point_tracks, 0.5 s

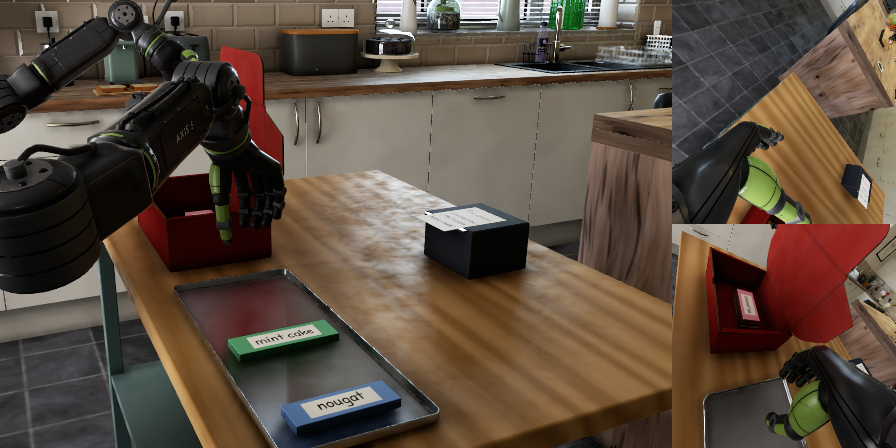R -133 3 965, -2 95 31, 30 -30 91, 51, tips 15 14 124, 21 80 125, 4 79 126, -12 80 122, -28 81 109. L -230 -268 1383, 68 52 -52, -36 -39 -85, 96, tips 15 12 123, 21 -106 124, 4 -106 125, -13 -107 122, -28 -104 102. Base. Camera 403, 1 -95 -31
0: (234.5, 137.3, 0.928)
1: (225.4, 232.9, 0.933)
2: (247.8, 217.3, 0.997)
3: (0.015, 0.014, 0.124)
4: (0.021, 0.080, 0.125)
5: (0.004, 0.079, 0.126)
6: (-0.012, 0.080, 0.122)
7: (-0.028, 0.081, 0.109)
10: (181.5, 60.0, 1.446)
11: (200.9, 67.7, 1.334)
12: (230.9, 100.7, 1.433)
13: (0.015, 0.012, 0.123)
14: (0.021, -0.106, 0.124)
15: (0.004, -0.106, 0.125)
16: (-0.013, -0.107, 0.122)
17: (-0.028, -0.104, 0.102)
base: (0.000, 0.000, 0.000)

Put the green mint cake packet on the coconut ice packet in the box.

0: (255.2, 159.8, 0.860)
1: (255.9, 263.3, 0.865)
2: (258.8, 243.3, 0.932)
4: (0.021, 0.079, 0.125)
6: (-0.013, 0.080, 0.122)
7: (-0.027, 0.082, 0.109)
10: (181.5, 60.1, 1.446)
11: (200.9, 67.8, 1.334)
12: (230.9, 100.8, 1.433)
